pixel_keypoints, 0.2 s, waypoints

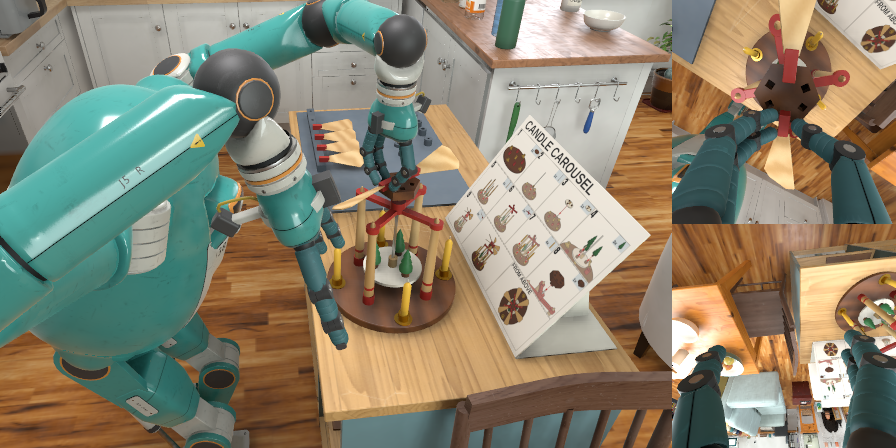R -4 64 566, 33 74 58, -8 -60 80, 126, tips 0 -75 146, 12 74 147, -12 74 147. L 88 -77 877, -2 78 63, 63 49 -60, 14, tips 0 17 146, 12 -15 147, -12 -15 146. Base. Camera 728, 1 -80 -60

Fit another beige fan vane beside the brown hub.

L556334498558437497542423500t500499500i500500500m500500500 B500500500
